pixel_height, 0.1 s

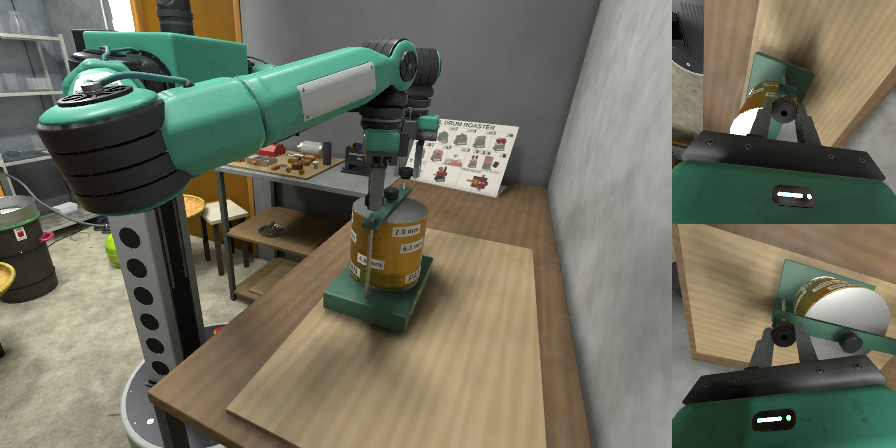R 71 204 566, -1 100 0, 2 0 100, 29. L 160 205 753, 0 100 -1, 96 0 -29, 31. Base. Camera 467, 1 41 91, 100 -3 0

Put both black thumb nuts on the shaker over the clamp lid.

R373200259500500500490 L405172258500500501469 B500500500
